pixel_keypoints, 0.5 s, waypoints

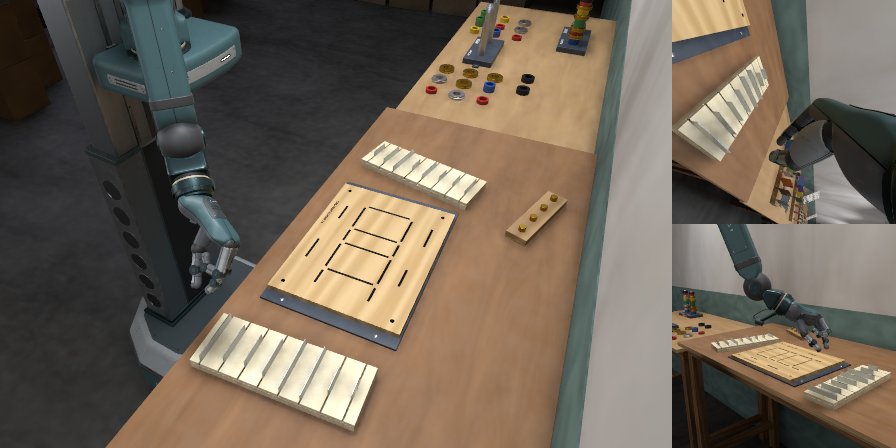R -212 95 802, -29 95 8, 85 30 -43, 4, tips 15 33 125, 16 60 126, 6 44 74. Base. Camera 769, 0 -75 -66

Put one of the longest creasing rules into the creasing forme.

R397543576374637573382644577t500500500i500500500m500500500
